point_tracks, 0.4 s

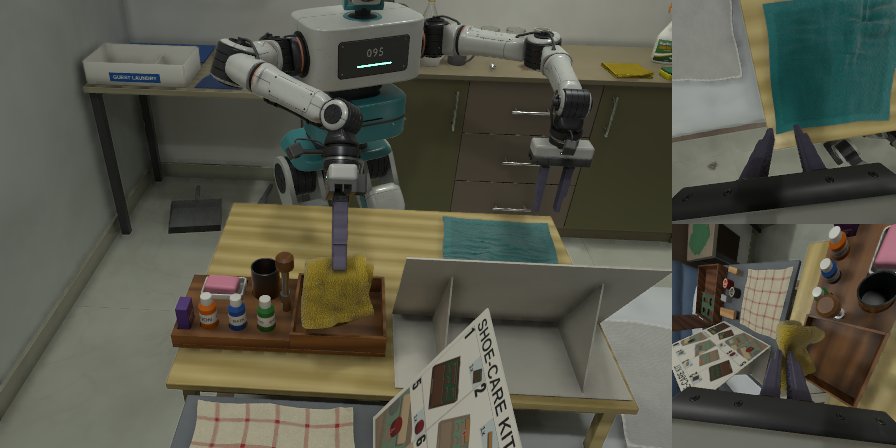R 5 69 1015, -2 100 -7, -7 6 100, 9. L 506 -45 1390, -2 83 56, -100 -6 6, 36. Base. Camera 809, 2 -83 -56
0: (339.3, 194.4, 1.023)
1: (338.7, 262.5, 1.001)
2: (337.5, 262.4, 1.029)
10: (557.5, 159.8, 1.323)
11: (533.9, 203.6, 1.392)
12: (557.8, 204.9, 1.388)
base: (0.000, 0.000, 0.000)

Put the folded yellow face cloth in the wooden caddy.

0: (341.0, 215.9, 1.012)
1: (337.8, 285.3, 0.997)
2: (338.2, 284.1, 1.022)
10: (557.6, 159.9, 1.323)
11: (534.0, 203.6, 1.392)
12: (557.8, 205.0, 1.388)
